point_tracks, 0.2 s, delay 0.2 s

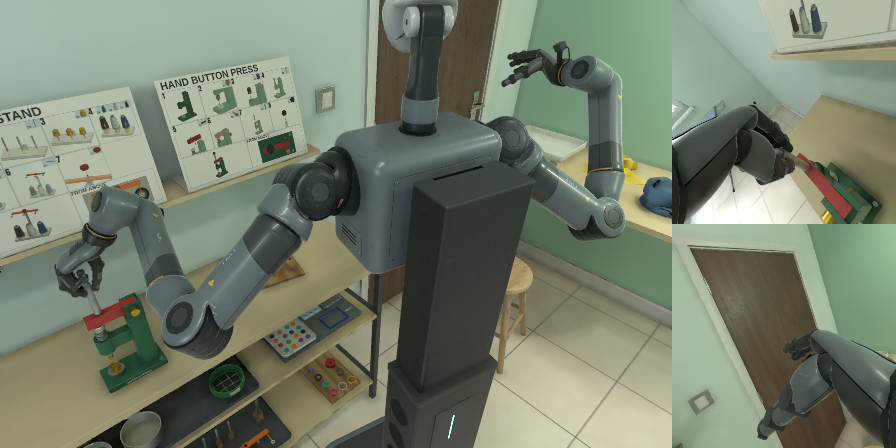R 476 -418 1203, -76 9 64, 39 -72 57, 96, tips 17 -13 122, 29 106 123, 6 107 125, -18 107 121. L -554 142 982, 2 84 54, 92 -22 32, 7, tips 17 -34 123, 24 -58 125, 6 -57 124, -14 -43 56. Base. Camera 946, -1 -84 -54
0: (556.7, 55.3, 1.126)
1: (505.5, 81.5, 1.170)
2: (512.6, 59.2, 1.236)
3: (0.017, -0.013, 0.122)
4: (0.029, 0.106, 0.123)
5: (0.006, 0.107, 0.125)
6: (-0.018, 0.107, 0.121)
10: (68.4, 242.7, 0.917)
11: (93.4, 285.0, 0.986)
12: (80.2, 288.2, 0.978)
13: (0.017, -0.034, 0.123)
14: (0.024, -0.058, 0.125)
15: (0.006, -0.057, 0.124)
16: (-0.014, -0.043, 0.056)
base: (0.000, 0.000, 0.000)

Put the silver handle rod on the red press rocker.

0: (556.6, 55.3, 1.126)
1: (505.4, 81.4, 1.170)
2: (512.5, 59.2, 1.236)
10: (69.0, 243.5, 0.917)
11: (91.6, 286.7, 0.983)
12: (82.0, 287.8, 0.980)
13: (0.018, -0.051, 0.117)
14: (0.023, -0.049, 0.122)
15: (0.006, -0.048, 0.119)
16: (-0.013, -0.043, 0.056)
